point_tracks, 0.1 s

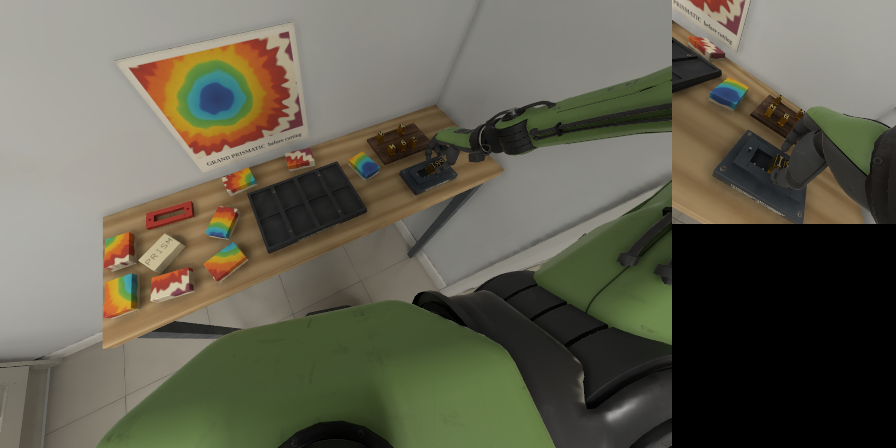R 281 -175 642, -7 42 90, -45 -82 35, 18, tips 15 24 124, 15 70 125, 7 43 74, -10 40 66. Base. Head -11 63. Camera 551, 0 -46 -89
0: (456.5, 128.0, 0.533)
1: (437.1, 166.7, 0.635)
2: (429.1, 157.1, 0.648)
3: (0.015, 0.024, 0.124)
4: (0.015, 0.070, 0.125)
5: (0.007, 0.043, 0.074)
6: (-0.010, 0.040, 0.066)
base: (0.000, 0.000, 0.000)
head: (-0.190, 1.095)

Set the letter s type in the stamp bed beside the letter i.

0: (462.1, 121.6, 0.525)
1: (440.0, 161.2, 0.628)
2: (432.2, 151.4, 0.641)
5: (0.006, 0.043, 0.074)
6: (-0.010, 0.041, 0.065)
